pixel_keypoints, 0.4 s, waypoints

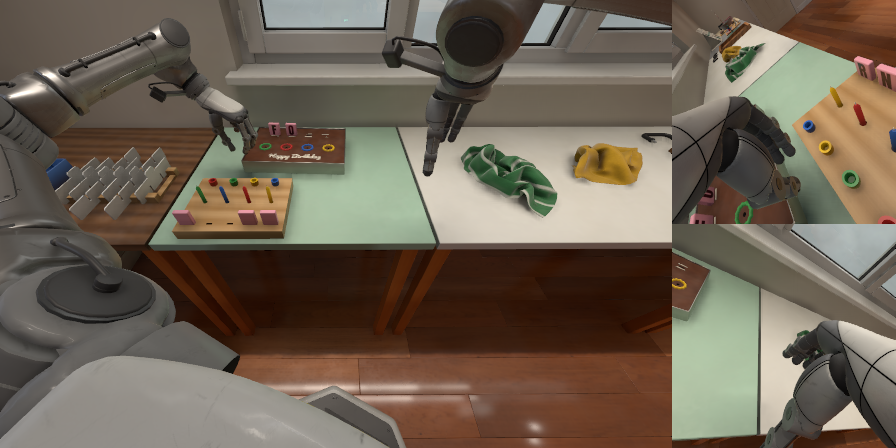R 173 -135 443, 0 67 74, 43 -67 61, 104, tips 9 -10 133, 25 112 135, 7 113 135, -11 113 131. L -271 -214 682, 0 66 75, -100 -7 6, 24, tips 15 -30 134, 26 -71 136, 7 -70 135, -11 -43 71. Base. Camera 485, 0 -67 -74

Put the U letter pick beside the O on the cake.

R617277500586414500600365500 L367336433380400451391408432t500500501i500500500m500500500r500500500 B500500500
